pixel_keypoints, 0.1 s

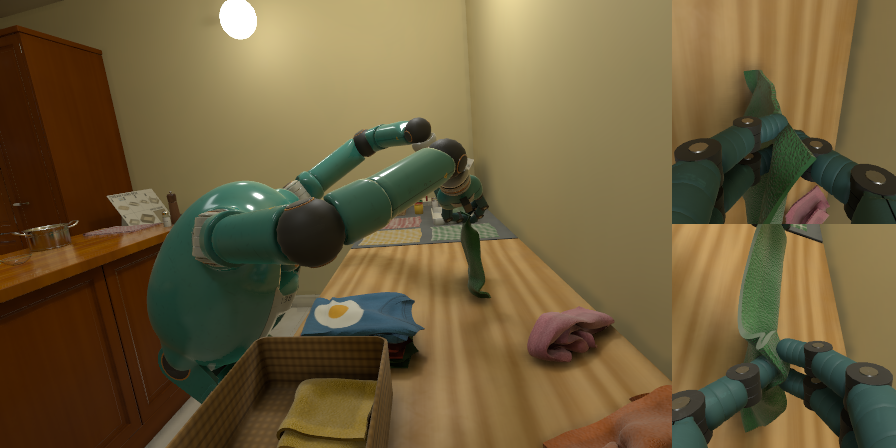R 303 -20 826, 47 41 78, 85 -44 -28, 0, tips 0 -12 145, 12 3 146, -12 3 147. L 343 -54 1009, 51 86 6, 83 -47 -31, 0, tips 0 7 146, 12 -6 148, -12 -5 147. Base. Camera 1156, -12 -98 -18

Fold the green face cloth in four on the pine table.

R610467512618506510625499512t500515493i500488494m500487494 L592428511617480510610485510t500482491i500515492m500514493 B500500500
